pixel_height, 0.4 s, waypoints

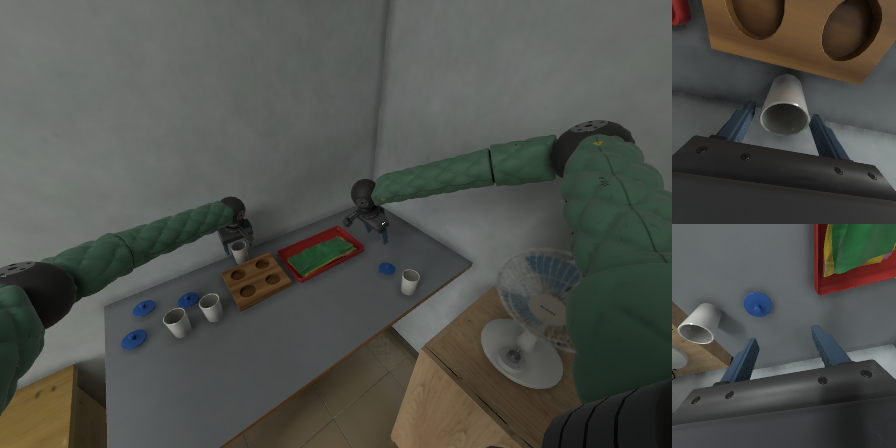R 147 597 760, 28 94 21, -58 -1 81, 74. L -376 679 785, -15 97 21, -81 0 -58, 76. Base. Camera 743, 0 59 81, 100 0 0

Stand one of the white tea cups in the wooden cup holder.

R376234147 L238249050500500500500 B500500500
